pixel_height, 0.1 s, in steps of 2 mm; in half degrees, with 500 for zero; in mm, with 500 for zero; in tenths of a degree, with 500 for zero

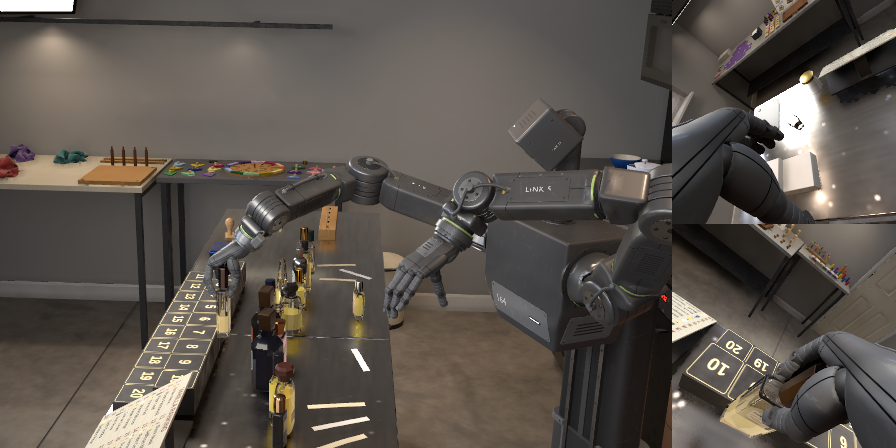R -227 644 1675, 0 100 -9, -99 1 11, 17, tips 12 24 104, 20 53 105, 10 54 105, -8 36 47, -19 35 43. L 142 503 1270, 0 100 0, 93 0 37, 81, tips 13 10 103, 18 -89 104, 3 -89 105, -11 -90 102, -24 -88 86. Base. Camera 1810, 1 28 96, 100 -2 0

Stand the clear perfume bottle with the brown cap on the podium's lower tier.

R215292571500495501485t505531486i497486495m494485493r500500500l500500500 L417303654500500500500 B500500500
